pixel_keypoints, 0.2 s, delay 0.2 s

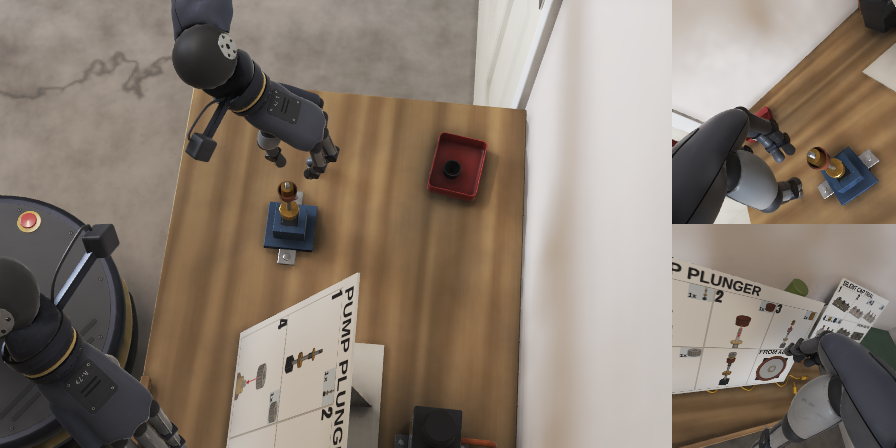R -202 192 1058, -1 40 92, 77 59 -25, 96, tips 15 -12 123, 21 106 124, 4 106 125, -13 107 122, -28 104 102. L -52 -79 1364, -1 39 92, -98 -19 7, 25, tips 15 -27 124, 24 -67 125, 7 -66 125, -10 -40 66, -21 -40 59. Base. Camera 1360, 1 -40 -92

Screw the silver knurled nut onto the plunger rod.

R278738500 L474322560457383556492392556t500502500i500498500m500499500r500500500l500500500 B500500500
